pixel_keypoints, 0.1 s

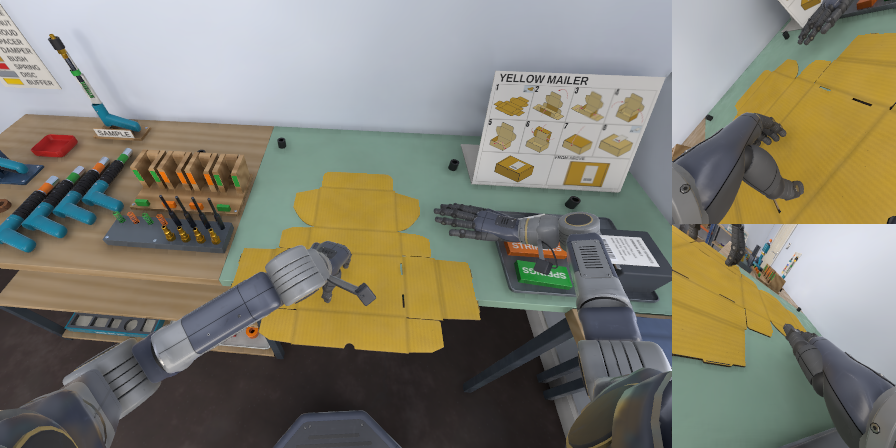R 330 47 787, -32 42 85, -79 -61 1, 28, tips 55 104 74, 26 141 101, 4 153 102, -17 145 97, -39 121 88. L 0 122 663, 1 61 79, -38 73 -56, 74, tips 15 -2 124, 21 -92 126, 4 -92 126, -12 -93 122, -27 -93 108. Base. Camera 1399, 0 -62 -78

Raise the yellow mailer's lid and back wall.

R660497503634536502616516502t500500500i500503496m500499501r500500500l500502497 L498541514491611515507561509t500500500i500500500m500500500r500500500l500500500
